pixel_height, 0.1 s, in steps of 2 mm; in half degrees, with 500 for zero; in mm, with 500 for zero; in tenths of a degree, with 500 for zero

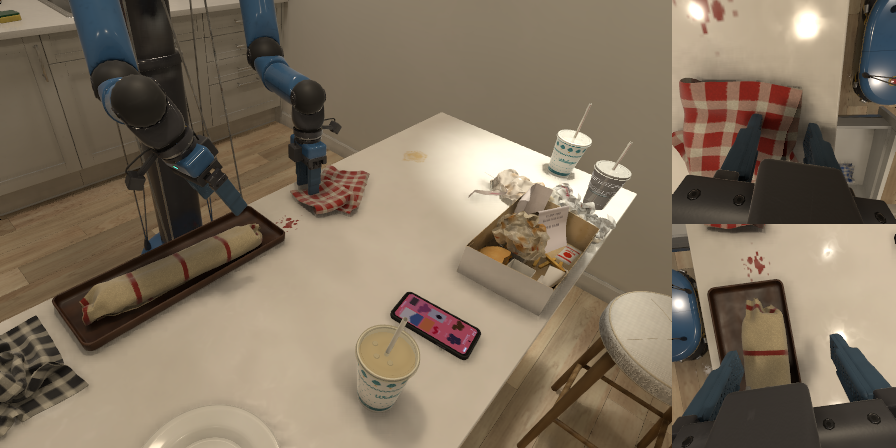R -169 484 655, 44 88 19, 71 -21 -68, 94. L -15 616 916, 5 100 -8, -54 10 84, 46. Base. Camera 1560, 6 63 78, 100 -9 0

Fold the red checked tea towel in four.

R220197538 L307185470500500500500 B500500500
